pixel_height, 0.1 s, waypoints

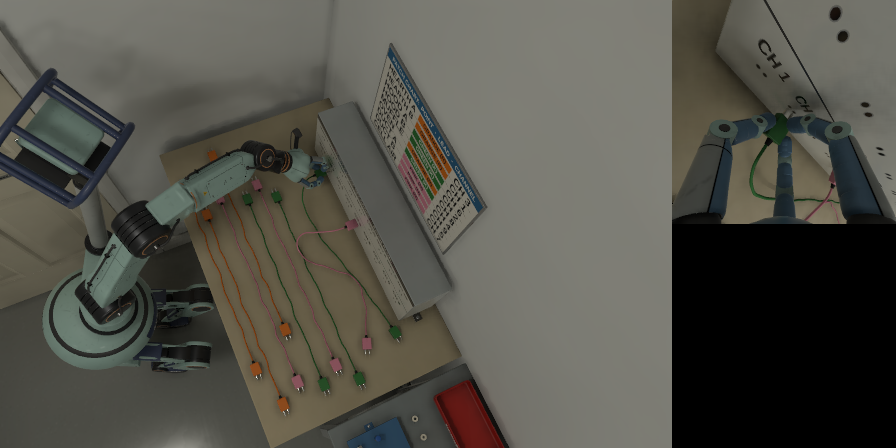R 68 1399 699, 68 70 20, 59 -36 -72, 20, tips 0 -19 146, 10 6 143, -19 12 147. Base. Camera 1478, 8 93 35, 100 -8 0

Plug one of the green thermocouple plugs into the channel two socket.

R321169078500500500485t500507497i499500500m506492497 B501500500
